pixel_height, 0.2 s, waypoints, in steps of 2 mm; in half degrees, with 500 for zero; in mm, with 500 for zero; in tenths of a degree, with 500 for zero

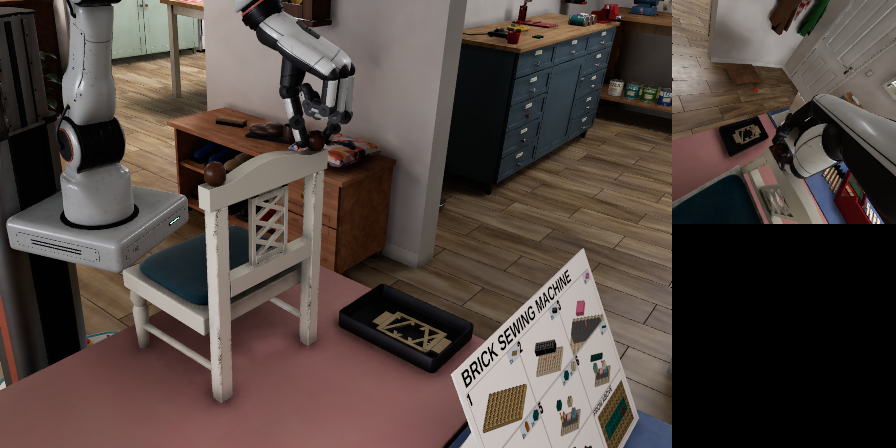R -16 315 979, 1 100 -1, 100 -1 -9, 3, tips 5 48 176, 37 82 178, 9 63 105, -14 57 94, -30 56 84. Base. Camera 1460, 2 44 90, 100 -5 0

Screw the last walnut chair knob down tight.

R315133572500500500501t498499500i502503500m500500500r500500500l501500499
